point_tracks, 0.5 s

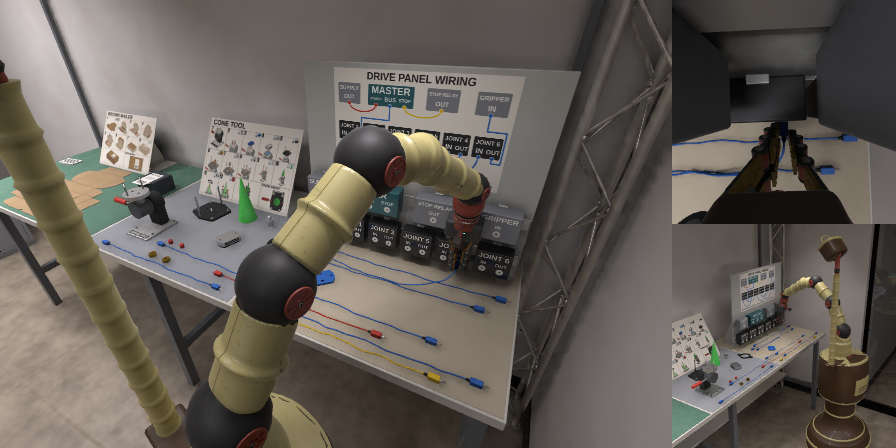R 361 116 1022, 12 73 67, 89 23 -40, 13. Base. Camera 736, -3 -84 -54
0: (462.0, 233.3, 0.941)
1: (451.1, 260.7, 1.028)
2: (462.4, 263.7, 1.015)
base: (0.000, 0.000, 0.000)

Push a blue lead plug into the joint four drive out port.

0: (461.7, 233.5, 0.941)
1: (449.1, 260.3, 1.030)
2: (464.3, 264.4, 1.012)
